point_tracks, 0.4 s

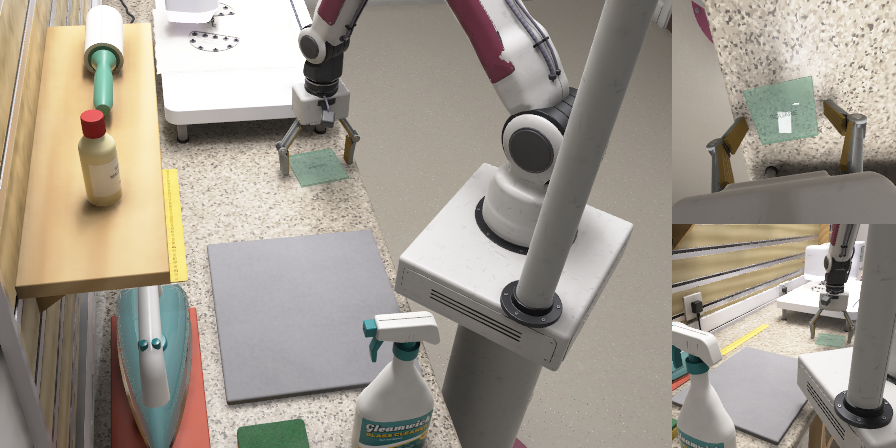R -39 -121 1601, -6 75 66, -93 19 -31, 124. Camera 1719, 6 -75 -66
0: (318.8, 113.0, 1.521)
1: (348.9, 157.1, 1.623)
2: (281.8, 169.3, 1.578)

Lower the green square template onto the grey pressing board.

0: (318.7, 114.5, 1.523)
1: (348.7, 158.5, 1.625)
2: (281.7, 170.7, 1.580)
